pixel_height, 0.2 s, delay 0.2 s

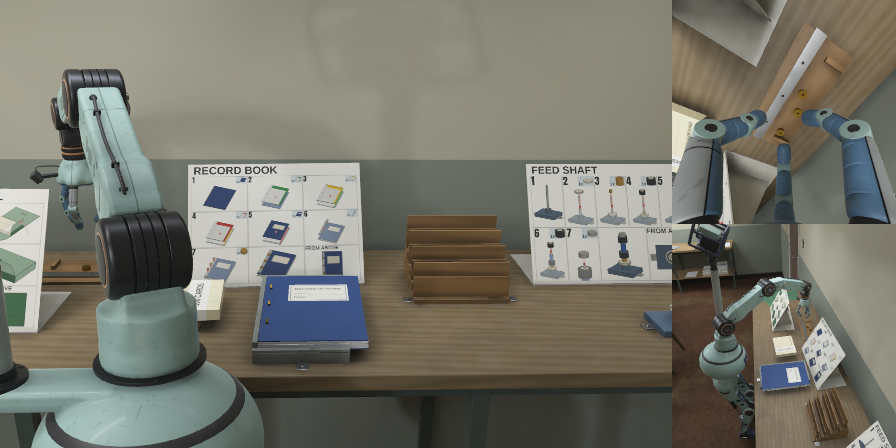R -591 528 1480, 0 100 -1, -3 1 100, 47, tips 0 -31 146, 27 16 146, -27 15 147. Base. Camera 683, 0 34 94, 100 -1 0

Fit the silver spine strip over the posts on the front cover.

R087249074500500501501t500500500i501500500m500500500 B500500500
